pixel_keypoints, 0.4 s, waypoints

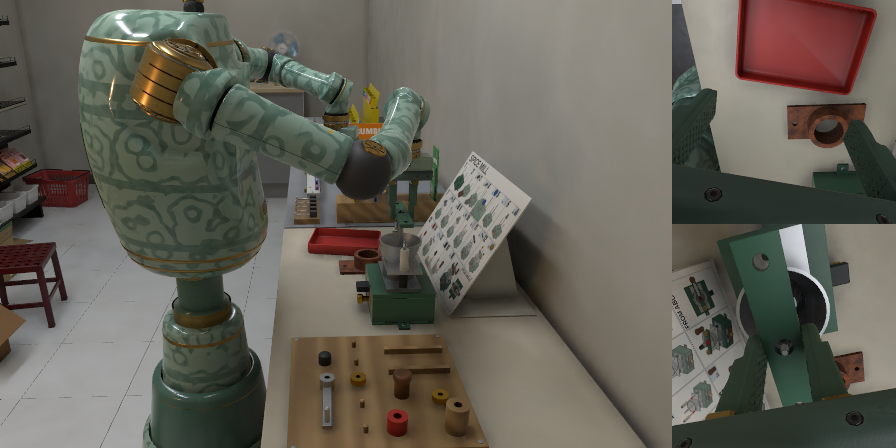R 137 -25 1200, -1 94 34, -100 1 -4, 28. L 0 -136 1511, 0 94 34, 98 7 -20, 98. Base. Camera 1431, 0 -94 -34

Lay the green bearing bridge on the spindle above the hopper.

R566409505572492505555493505 L499353500 B500500500
